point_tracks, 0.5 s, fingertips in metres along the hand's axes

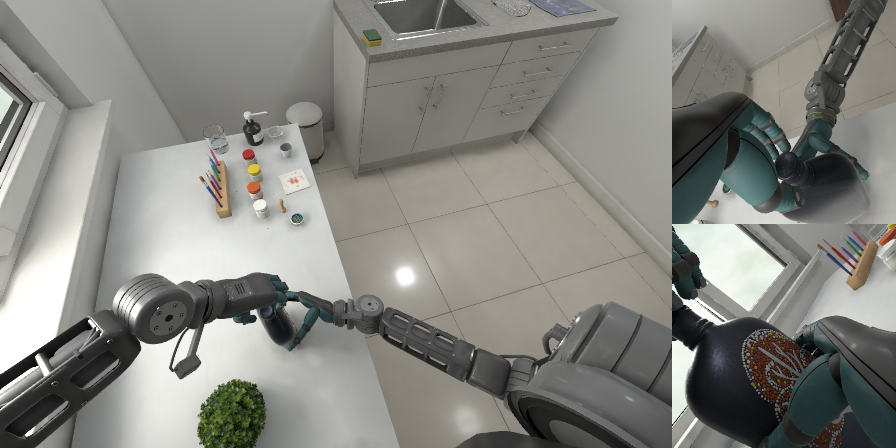R -139 242 661, -82 51 -25, -57 -71 41, 96, tips 15 -13 122, 22 112 120, 5 111 123, -12 111 120. L -142 173 547, -1 52 85, -85 45 -28, 40, tips 15 -19 125, 21 -74 125, 4 -75 125, -13 -75 122. Base. Camera 817, 0 -52 -85
0: (319.2, 294.5, 0.692)
1: (289.6, 344.6, 0.638)
2: (266.3, 303.1, 0.685)
3 thumb: (0.015, -0.013, 0.122)
4 index: (0.022, 0.112, 0.120)
5 middle: (0.005, 0.111, 0.123)
6 ring: (-0.012, 0.111, 0.120)
10: (248.3, 291.3, 0.444)
11: (249.9, 318.0, 0.539)
12: (277.8, 301.6, 0.556)
13 thumb: (0.015, -0.019, 0.125)
14 index: (0.021, -0.074, 0.125)
15 middle: (0.004, -0.075, 0.125)
16 ring: (-0.013, -0.075, 0.122)
base: (0.000, 0.000, 0.000)

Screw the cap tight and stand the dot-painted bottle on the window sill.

0: (319.7, 295.4, 0.693)
1: (290.1, 345.3, 0.640)
2: (267.2, 304.2, 0.687)
3 thumb: (0.007, 0.024, 0.124)
4 index: (0.022, 0.090, 0.125)
5 middle: (0.005, 0.093, 0.125)
6 ring: (-0.011, 0.098, 0.123)
10: (248.6, 291.8, 0.444)
11: (256.4, 324.9, 0.532)
12: (272.3, 296.4, 0.561)
14 index: (0.021, -0.075, 0.125)
